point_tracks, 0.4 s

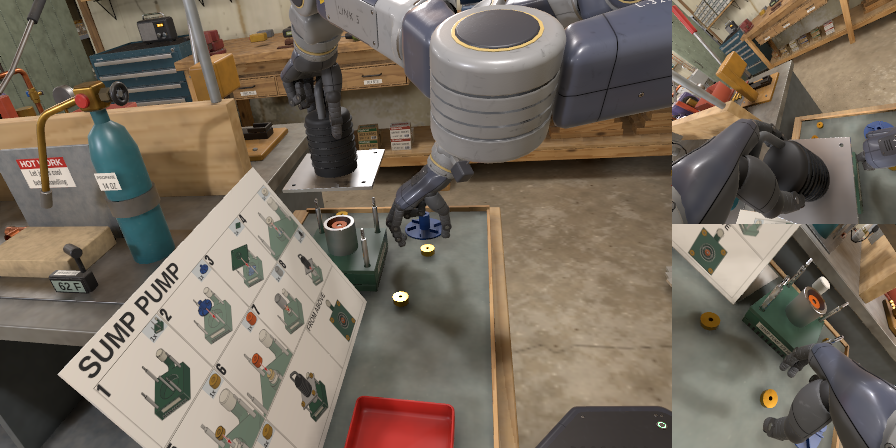R 165 21 914, 26 81 52, -96 14 26, 65, tips 15 7 124, 24 88 125, 6 87 125, -10 40 66, -21 39 60. L -12 -160 765, 15 86 49, 34 42 -84, 63, tips 15 -8 125, 24 -87 126, 6 -86 125, -10 -43 56, -22 -42 51. Base. Camera 546, -15 -86 -49
0: (411.2, 179.4, 0.851)
1: (445.3, 230.8, 0.903)
2: (400.1, 236.9, 0.925)
3: (0.015, 0.007, 0.124)
4: (0.024, 0.088, 0.125)
5: (0.006, 0.087, 0.125)
6: (-0.010, 0.040, 0.066)
7: (-0.021, 0.039, 0.060)
10: (314.2, 42.9, 0.706)
11: (336.1, 128.7, 0.730)
12: (319.0, 115.7, 0.800)
13: (0.015, -0.008, 0.125)
14: (0.024, -0.087, 0.126)
15: (0.006, -0.086, 0.125)
16: (-0.010, -0.043, 0.056)
17: (-0.022, -0.042, 0.051)
base: (0.000, 0.000, 0.000)

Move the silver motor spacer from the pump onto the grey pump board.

0: (399.8, 161.2, 0.821)
1: (432.4, 214.3, 0.883)
2: (385.2, 225.9, 0.884)
3: (0.015, 0.006, 0.124)
4: (0.024, 0.089, 0.125)
5: (0.006, 0.088, 0.125)
10: (336.5, 55.8, 0.641)
11: (357.9, 147.8, 0.671)
12: (340.8, 134.6, 0.729)
13: (0.019, -0.060, 0.108)
14: (0.022, -0.060, 0.122)
15: (0.006, -0.058, 0.118)
16: (-0.010, -0.042, 0.056)
